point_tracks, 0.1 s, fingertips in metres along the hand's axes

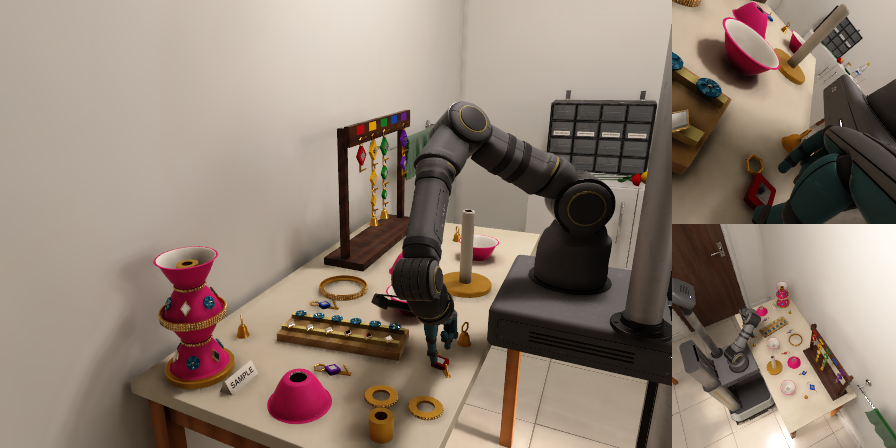R 189 228 918, 5 94 33, 63 -29 72, 24, tips 13 14 105, 13 65 105, 6 36 62. Base. Camera 537, -3 -95 -31
0: (441.1, 289.5, 0.878)
1: (434.0, 355.2, 0.902)
2: (445.8, 343.7, 0.934)
3 thumb: (0.013, 0.014, 0.105)
4 index: (0.013, 0.065, 0.105)
5 middle: (0.006, 0.036, 0.062)
base: (0.000, 0.000, 0.000)

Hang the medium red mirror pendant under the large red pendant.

0: (440.7, 298.2, 0.884)
1: (434.1, 362.7, 0.909)
2: (444.7, 352.2, 0.938)
3 thumb: (0.013, 0.018, 0.105)
4 index: (0.013, 0.061, 0.105)
